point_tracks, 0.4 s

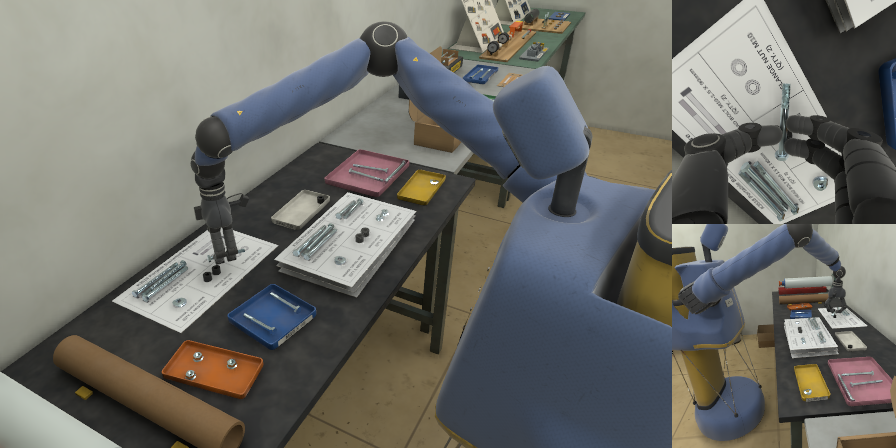R -292 81 1402, 2 85 52, 41 47 -78, 3, tips 0 -14 159, 15 12 160, -15 11 160. Base. Camera 881, -2 -83 -55
0: (215.3, 214.4, 1.339)
1: (220.4, 252.3, 1.410)
2: (222.6, 256.8, 1.393)
3: (0.000, -0.014, 0.159)
4: (0.015, 0.012, 0.160)
5: (-0.015, 0.011, 0.160)
base: (0.000, 0.000, 0.000)

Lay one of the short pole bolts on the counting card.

0: (204.3, 205.2, 1.381)
1: (208.7, 242.6, 1.451)
2: (212.7, 245.7, 1.439)
3: (0.000, -0.008, 0.156)
4: (0.015, 0.007, 0.157)
5: (-0.015, 0.007, 0.158)
